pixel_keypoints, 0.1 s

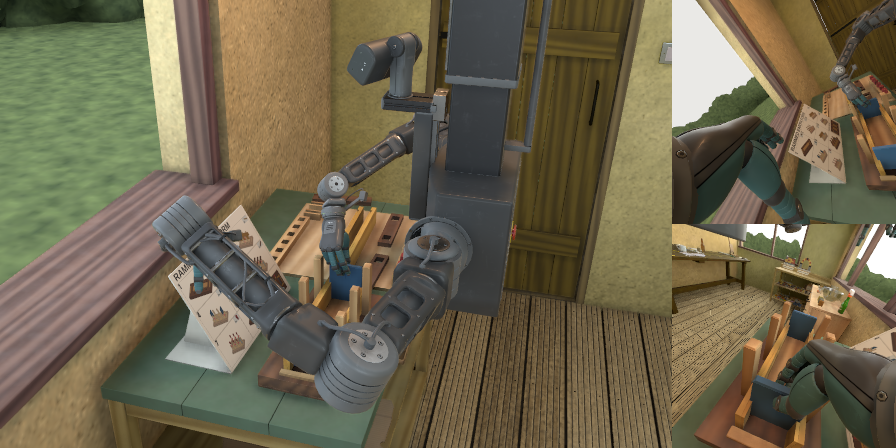R 26 119 1853, 28 89 36, -32 44 -84, 8, tips 15 34 124, 24 58 126, 7 58 125, -10 43 56. L -263 75 1306, -7 74 67, 22 67 -71, 96, tips 15 12 123, 21 -106 124, 4 -106 125, -13 -107 122. Base. Camera 1104, 0 -89 -46

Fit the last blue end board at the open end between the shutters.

R496507500511560502507571498t500496500i500504500m500504500r500500500 L356487500 B500500500
